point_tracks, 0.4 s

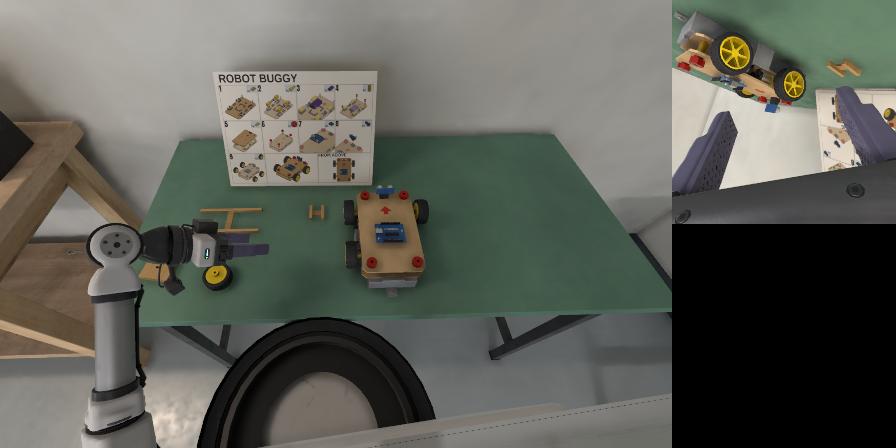R -170 39 584, 73 2 68, -66 -21 72, 75. Base. Head -7 54. Camera 634, 0 -58 -81
0: (187.3, 244.0, 0.503)
1: (262.5, 248.9, 0.549)
2: (241.3, 236.7, 0.618)
base: (0.000, 0.000, 0.000)
head: (-0.128, 0.948)

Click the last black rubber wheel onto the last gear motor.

0: (137.0, 271.7, 0.526)
1: (213.0, 276.3, 0.574)
2: (199.8, 246.3, 0.631)
